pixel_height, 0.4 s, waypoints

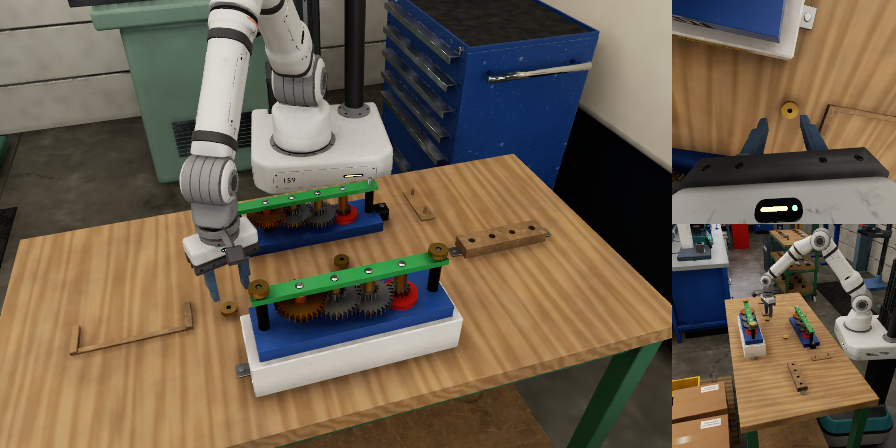R -190 668 653, 0 100 0, -85 0 -53, 46. Base. Camera 724, -1 63 78, 100 1 0

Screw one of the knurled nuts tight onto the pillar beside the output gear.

R226295043499497500500 B500500500
